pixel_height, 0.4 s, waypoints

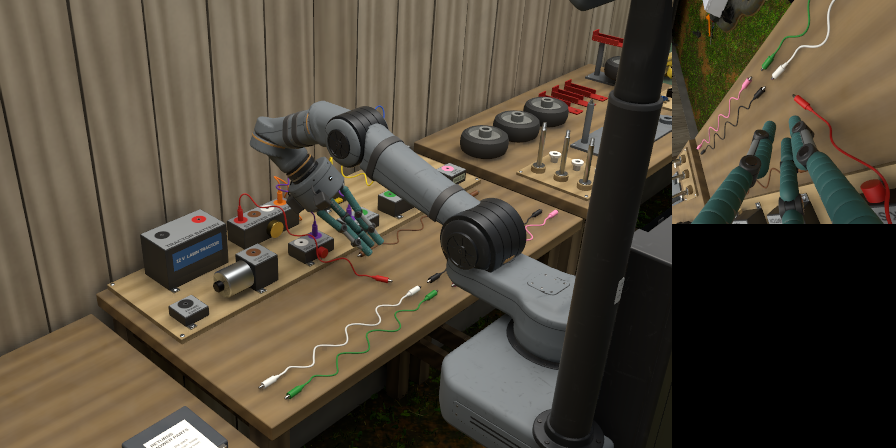R 77 865 1422, 66 75 -10, -51 34 -79, 21. Base. Camera 937, 0 50 87, 100 -1 0

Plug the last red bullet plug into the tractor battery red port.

R371251052498498497500
